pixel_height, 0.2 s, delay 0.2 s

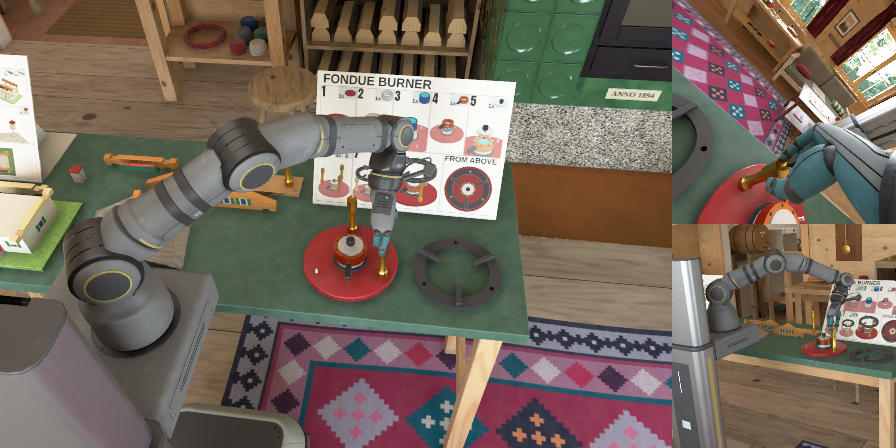R 69 826 694, 0 100 0, -25 0 -97, 12, tips 11 22 104, 13 56 106, 6 38 53. Base. Camera 936, -2 74 67, 100 3 0

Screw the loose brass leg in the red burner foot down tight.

R383244110499379500501t500498500i500500500m500500500 B500500500
